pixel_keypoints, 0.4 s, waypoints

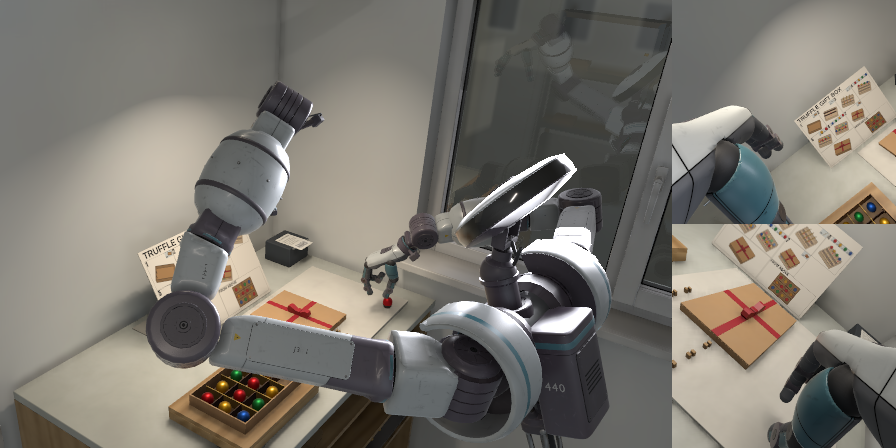R 131 209 1996, -5 90 42, -95 -18 27, 15, tips 21 33 153, 23 83 155, 8 54 92. L -189 -56 1368, -7 91 42, 77 32 -55, 119, tips 21 14 152, 30 -130 154, 6 -130 154. Base. Camera 1971, 7 -90 -42

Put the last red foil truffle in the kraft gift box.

R555541533557592532546589533t500500500i499499500m500500500 L412379500 B500500500
